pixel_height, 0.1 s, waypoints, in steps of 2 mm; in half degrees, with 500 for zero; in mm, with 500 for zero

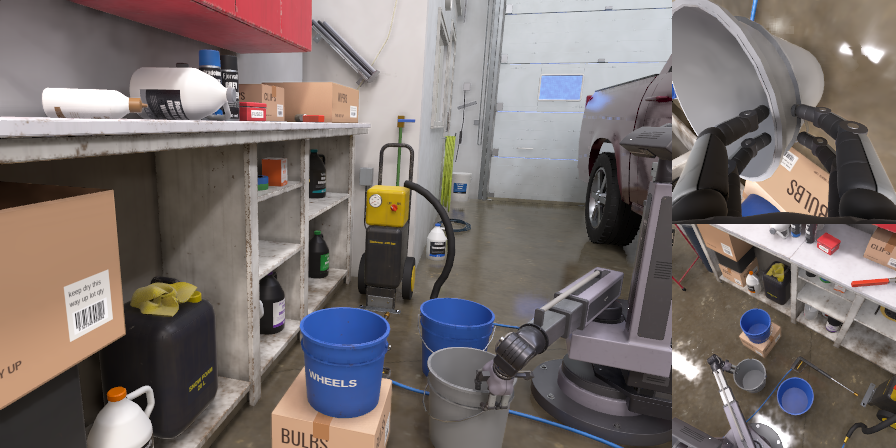R 451 760 1171, -4 85 53, 7 53 -85, 29, tips 18 -23 146, 18 21 146, -18 24 147, -18 -24 146. Camera 1004, 0 22 98, 100 -2 0

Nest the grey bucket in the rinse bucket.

R486396120500500500502t500500500i500503500m500501499r500500500
